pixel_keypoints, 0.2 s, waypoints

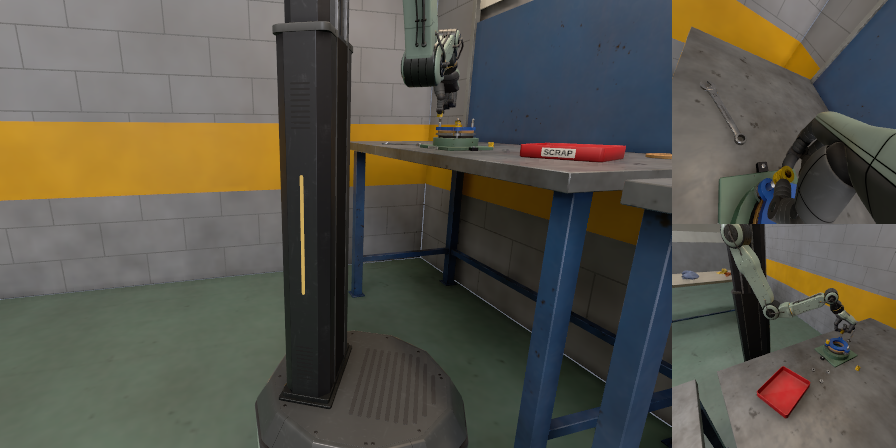R 391 -405 1394, -1 97 25, 38 -23 89, 5, tips 22 38 128, 24 72 131, 8 52 80, -13 50 71. Base. Camera 942, 1 -97 -26

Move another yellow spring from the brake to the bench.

R601285502598336506598336499t500506498i501493497m500500497r500501497 B500500500
